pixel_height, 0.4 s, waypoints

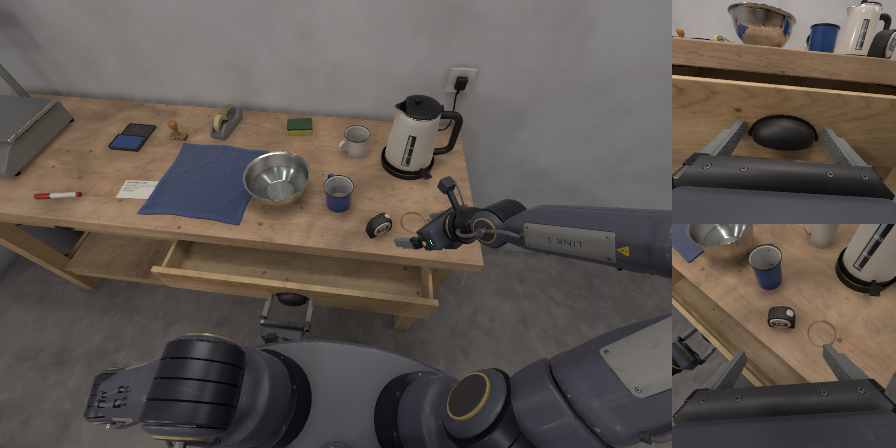R 195 582 381, -35 81 47, 80 0 60, 110. L -132 836 300, 12 8 99, 99 0 -12, 110. Camera 883, 0 83 56, 100 0 0

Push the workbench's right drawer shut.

R416228300500499500500 L297267046500500500501
